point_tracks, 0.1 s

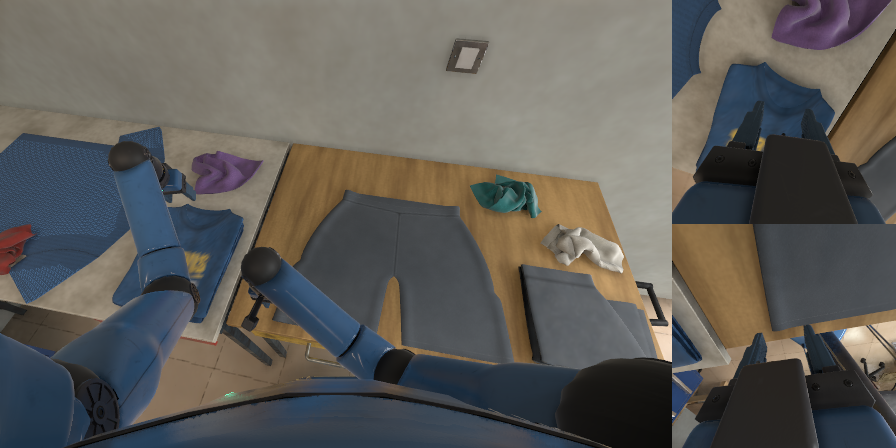R -141 201 759, 0 54 84, 98 16 -10, 55. L -439 -79 850, -3 25 97, 99 -9 5, 55. Base. Head 0 57. Camera 1635, 0 -54 -84
0: (270.5, 285.4, 0.658)
1: (265.0, 300.0, 0.762)
2: (293.5, 305.5, 0.755)
10: (156.4, 178.0, 0.734)
11: (193.2, 193.7, 0.852)
12: (166.1, 196.1, 0.848)
base: (0.000, 0.000, 0.000)
head: (0.000, 0.999)

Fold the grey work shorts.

0: (270.7, 285.8, 0.660)
1: (265.2, 300.3, 0.765)
2: (293.6, 305.7, 0.757)
10: (157.1, 178.8, 0.737)
11: (193.6, 194.4, 0.855)
12: (166.6, 196.8, 0.851)
base: (0.000, 0.000, 0.001)
head: (-0.002, 0.998)
